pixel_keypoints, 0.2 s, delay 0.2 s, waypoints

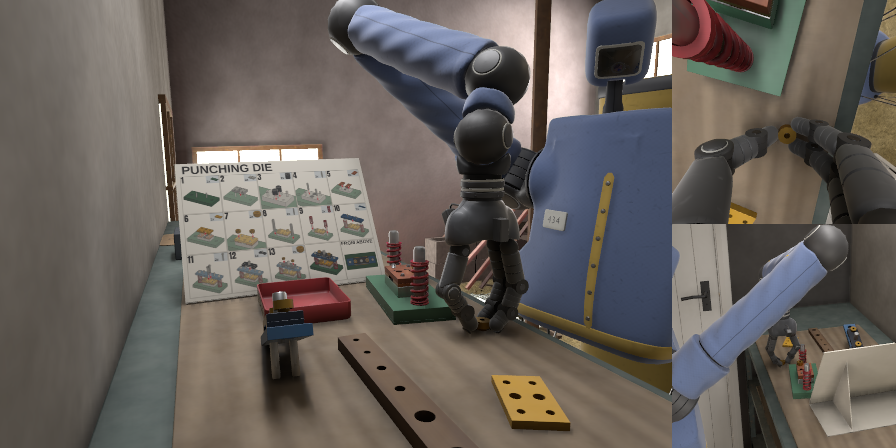R 215 138 691, 3 99 15, 94 -8 33, 13, tips 0 -18 176, 15 18 178, -15 17 178. Camera 281, -3 -99 -15

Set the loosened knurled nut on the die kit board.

R643519501626642495657633506t500487501i500511501m500513501
